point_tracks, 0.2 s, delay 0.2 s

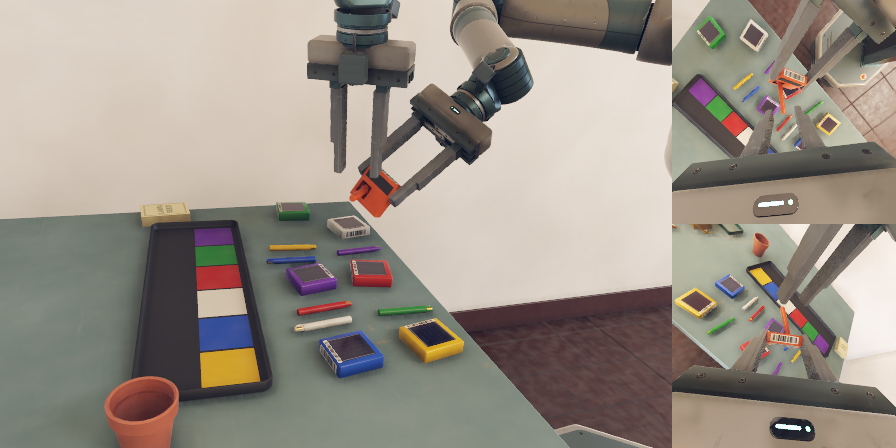R 69 -63 826, -75 65 -11, -63 -66 41, 59. L 30 -82 759, -1 87 49, 95 16 -26, 40. Camera 412, 6 -92 -39
0: (439.2, 131.0, 0.839)
1: (398.6, 198.4, 0.810)
2: (363.7, 165.1, 0.842)
10: (359.6, 76.7, 0.700)
11: (377.7, 166.5, 0.751)
12: (336.2, 160.8, 0.767)

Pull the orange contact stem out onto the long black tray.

0: (439.2, 131.0, 0.839)
1: (396.4, 196.1, 0.812)
2: (365.8, 167.1, 0.840)
10: (356.3, 105.4, 0.717)
11: (374.5, 190.9, 0.769)
12: (334.1, 184.9, 0.785)
